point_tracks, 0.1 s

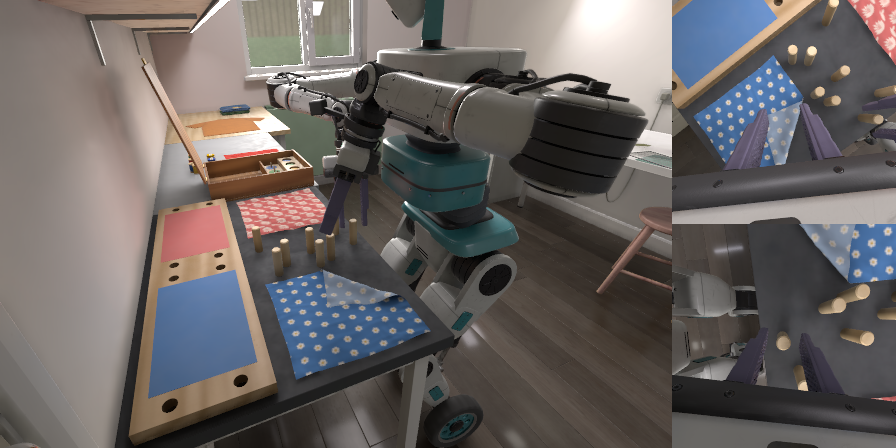R 43 -6 849, 6 96 26, -99 9 -10, 45. L -14 -7 656, -31 81 50, 12 -48 87, 46. Base. Camera 475, -3 -87 -49
0: (349.7, 172.9, 0.817)
1: (364.9, 219.4, 0.852)
2: (339.3, 221.8, 0.845)
10: (348.4, 164.3, 0.597)
11: (330.3, 211.8, 0.685)
12: (325.6, 227.8, 0.628)
base: (0.000, 0.000, 0.000)

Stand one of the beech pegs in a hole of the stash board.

0: (349.8, 178.2, 0.824)
1: (364.8, 224.1, 0.859)
2: (339.5, 226.5, 0.852)
